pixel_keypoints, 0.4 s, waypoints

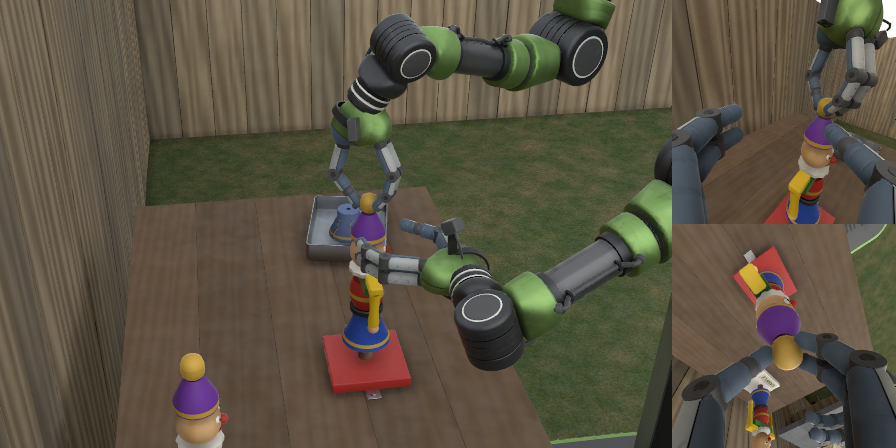R 47 -38 1341, 9 94 32, 95 2 -32, 18, tips 0 -17 144, 12 18 146, -12 18 146. L 72 21 1242, -72 -36 59, 69 -37 62, 75, tips 0 47 145, 12 -46 147, -12 -46 147. Base. Camera 991, 0 -85 -52

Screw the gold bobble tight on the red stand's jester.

R543347498529457503534464497t500518492i500486495m500484494 L618571500572501501526542499t500501500i500499500m500500500 B500500500
